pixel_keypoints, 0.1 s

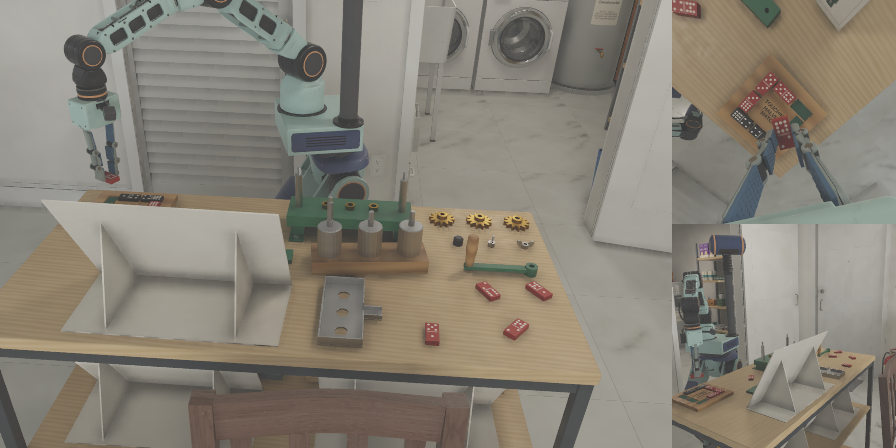R -550 -131 1464, -3 85 52, -54 42 -73, 26. Base. Camera 794, 3 -86 -51

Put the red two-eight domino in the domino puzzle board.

R258373500269439494264444505 B500500500
